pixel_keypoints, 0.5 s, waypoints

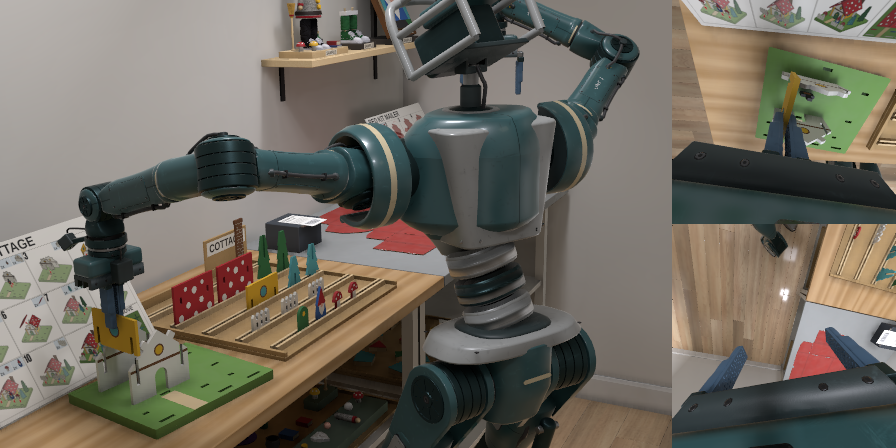R 353 -306 2066, 4 96 27, -100 1 8, 110. L -380 165 1559, 3 96 26, 62 -23 75, 5. Base. Camera 1510, -3 -97 -26

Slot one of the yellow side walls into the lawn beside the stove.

R653219500 L275576507287671506278677509 B500500500
